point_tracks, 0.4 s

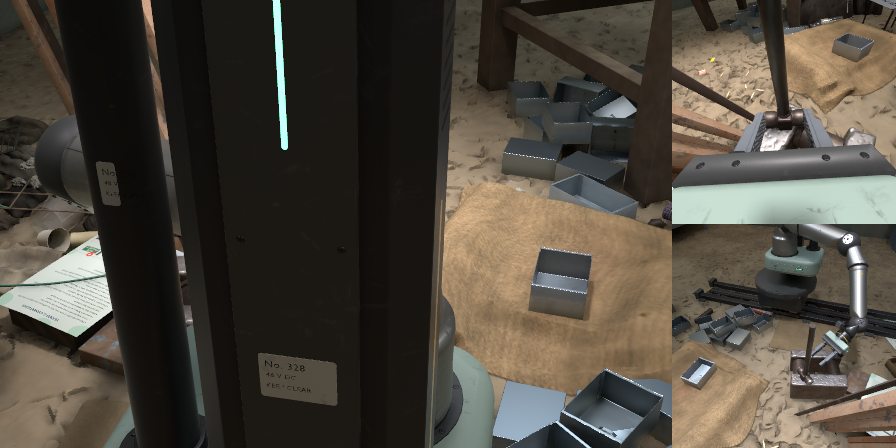R -145 0 1428, 74 10 66, 58 41 -71, 49. Base. Camera 951, -2 -86 -51
0: (186.2, 215.2, 1.349)
1: (237.6, 214.7, 1.453)
2: (258.7, 231.7, 1.404)
base: (0.000, 0.000, 0.000)

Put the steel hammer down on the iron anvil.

0: (204.5, 217.3, 1.371)
1: (253.8, 216.7, 1.476)
2: (275.1, 233.4, 1.427)
